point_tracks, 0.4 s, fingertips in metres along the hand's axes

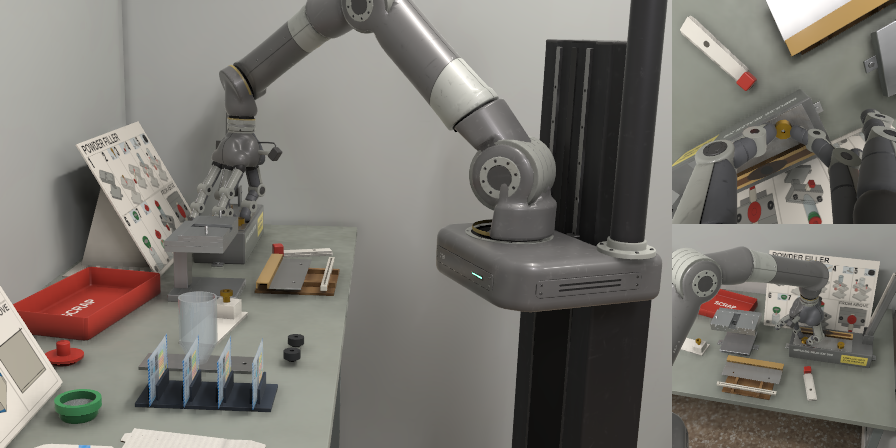R -208 -22 1872, -5 98 18, -57 12 -81, 18, tips 0 -22 175, 30 106 171, 0 18 176, -30 106 171. Base. Camera 493, 2 -98 -22
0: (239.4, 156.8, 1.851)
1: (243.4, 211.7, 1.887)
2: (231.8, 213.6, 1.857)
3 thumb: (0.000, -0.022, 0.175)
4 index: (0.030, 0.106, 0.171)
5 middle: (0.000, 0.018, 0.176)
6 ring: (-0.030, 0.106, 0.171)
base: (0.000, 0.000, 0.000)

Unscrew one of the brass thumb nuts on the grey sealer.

0: (237.7, 156.1, 1.851)
1: (238.8, 211.2, 1.884)
2: (235.5, 213.0, 1.860)
3 thumb: (0.000, -0.023, 0.175)
4 index: (0.030, 0.107, 0.171)
5 middle: (0.000, 0.020, 0.176)
6 ring: (-0.030, 0.107, 0.171)
